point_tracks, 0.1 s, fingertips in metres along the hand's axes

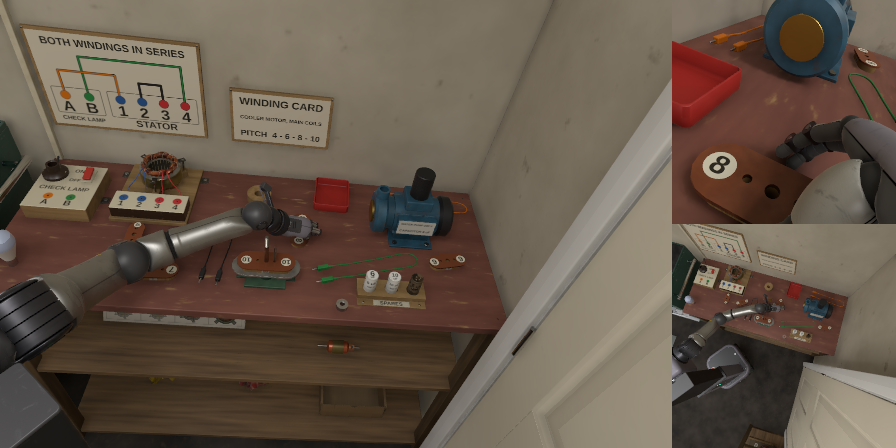R -95 13 1248, -6 18 98, 99 12 3, 63, tips 13 2 104, 20 77 105, 5 77 105, -9 34 56. Base. Camera 921, 12 -70 -71
0: (298.9, 219.1, 1.130)
1: (284.6, 225.8, 1.246)
2: (315.0, 229.5, 1.249)
3 thumb: (0.013, 0.002, 0.104)
4 index: (0.020, 0.077, 0.105)
5 middle: (0.005, 0.077, 0.105)
6 ring: (-0.009, 0.034, 0.056)
base: (0.000, 0.000, 0.000)

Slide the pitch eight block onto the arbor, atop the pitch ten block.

0: (299.1, 219.2, 1.129)
1: (288.5, 226.5, 1.246)
2: (310.3, 229.2, 1.248)
3 thumb: (0.013, 0.015, 0.104)
4 index: (0.020, 0.063, 0.105)
5 middle: (0.005, 0.065, 0.105)
